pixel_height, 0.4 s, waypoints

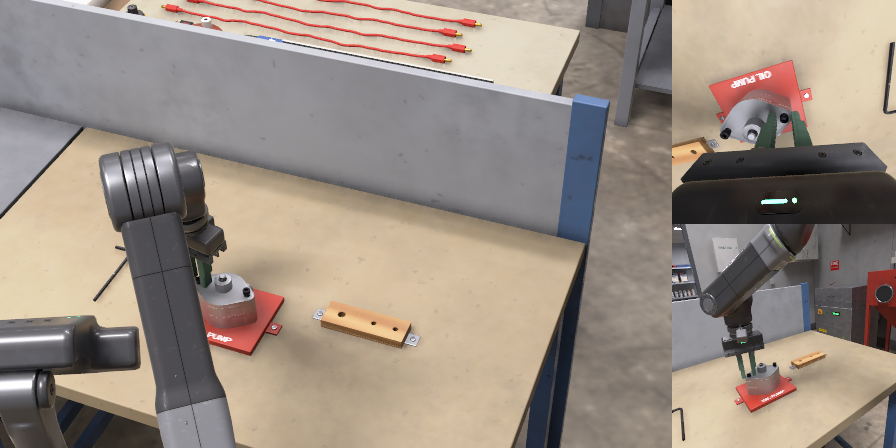R -302 1357 1381, 0 100 0, -83 0 55, 21. Base. Camera 1443, -3 67 74, 100 5 0

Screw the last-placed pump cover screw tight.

R198275086500432500500 B500500500
